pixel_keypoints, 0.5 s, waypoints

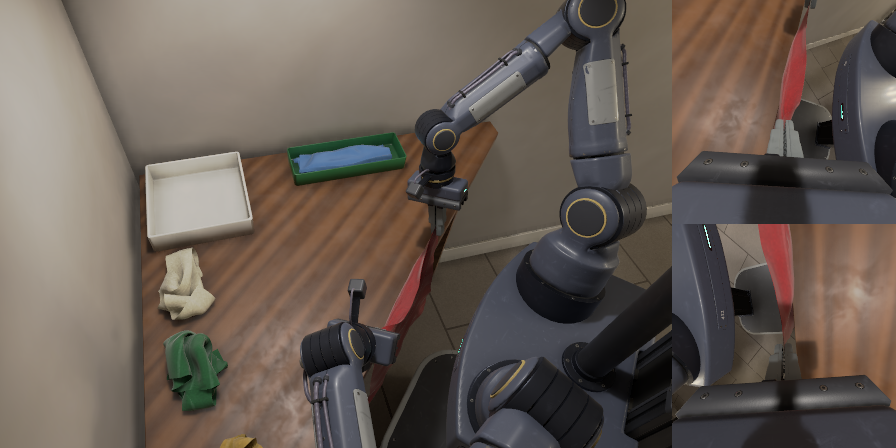R 216 9 1012, 13 81 58, -84 -23 50, 2. L 77 199 856, 37 11 92, 91 15 -38, 2. Base. Camera 889, 4 -62 -78

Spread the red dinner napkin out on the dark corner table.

R562436554578506542567502548 L485654564518652552505654553 B500500500
